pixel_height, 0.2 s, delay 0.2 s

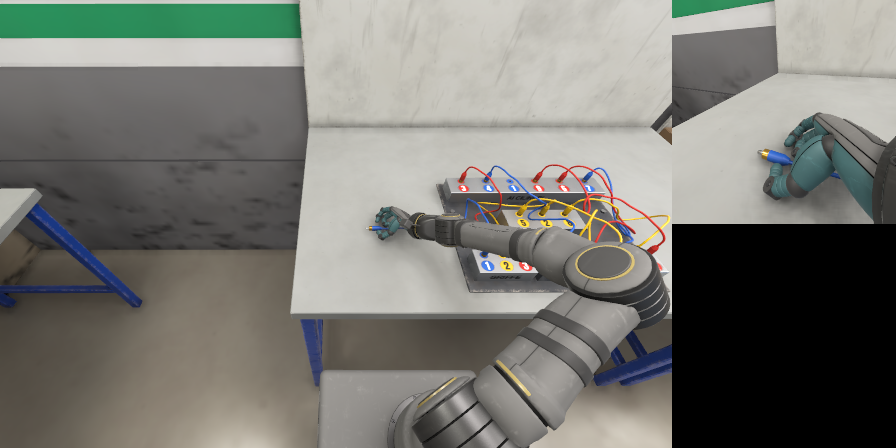R 109 649 530, -72 70 0, 0 0 100, 18, tips 14 19 91, 14 60 92, 5 37 63. Base. Head 0 50. Camera 653, 0 77 64, 100 0 0

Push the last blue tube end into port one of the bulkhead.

R374228000500500500494t500505500i500495500m500500500
